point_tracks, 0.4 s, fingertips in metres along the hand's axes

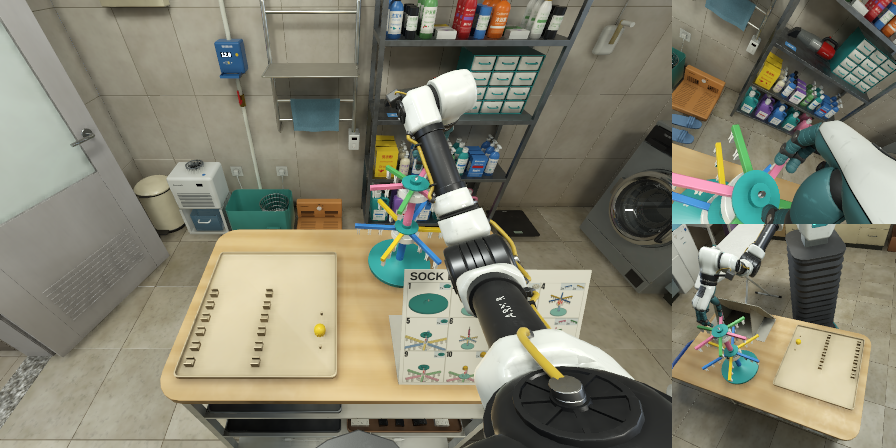R 210 -165 746, -5 72 69, 23 -66 71, 43, tips 15 18 124, 24 76 126, 6 76 125, -10 40 66, -21 39 59. Base. Head -30 42. Camera 790, 0 -74 -67
0: (431.0, 110.9, 0.664)
1: (417.8, 164.2, 0.724)
2: (418.6, 151.6, 0.769)
3 thumb: (0.015, 0.018, 0.124)
4 index: (0.024, 0.076, 0.126)
5 middle: (0.006, 0.076, 0.125)
6 ring: (-0.010, 0.040, 0.066)
7 little: (-0.021, 0.039, 0.059)
base: (0.000, 0.000, 0.000)
head: (-0.524, 0.731)

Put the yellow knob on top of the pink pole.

0: (409.2, 136.1, 0.651)
1: (401.3, 188.7, 0.710)
2: (396.7, 174.1, 0.755)
4 index: (0.024, 0.077, 0.126)
5 middle: (0.006, 0.076, 0.126)
6 ring: (-0.010, 0.040, 0.065)
7 little: (-0.021, 0.039, 0.060)
base: (0.000, 0.000, -0.001)
